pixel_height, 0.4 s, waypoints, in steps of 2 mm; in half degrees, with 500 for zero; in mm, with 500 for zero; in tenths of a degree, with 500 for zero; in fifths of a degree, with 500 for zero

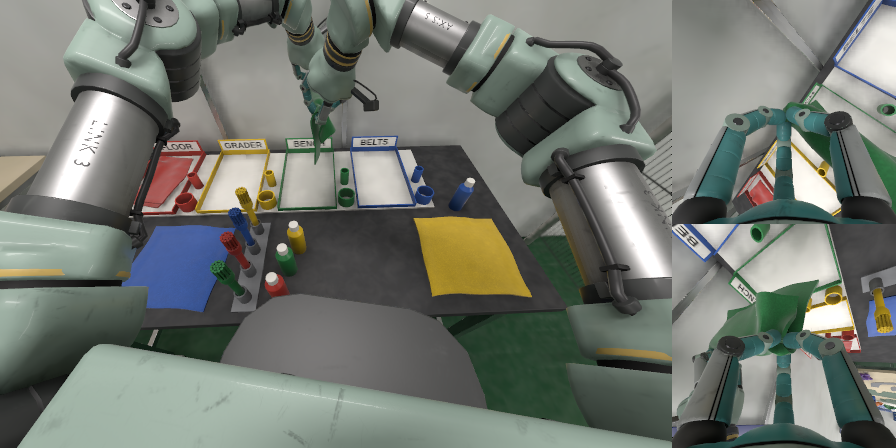R -38 252 516, -30 85 44, -86 -3 -52, 8, tips 0 -12 146, 6 4 143, -14 8 145. L -62 241 724, 9 74 66, 88 25 -40, 2, tips 0 11 144, 6 -3 142, -7 -4 143. Base. Head 8 52. Camera 1381, 0 79 61, 100 0 0

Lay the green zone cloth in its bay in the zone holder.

R329161490500495500492t500507497i494496497m508495495 L319122493506496497502t500486491i482510488m519510487 B500500500
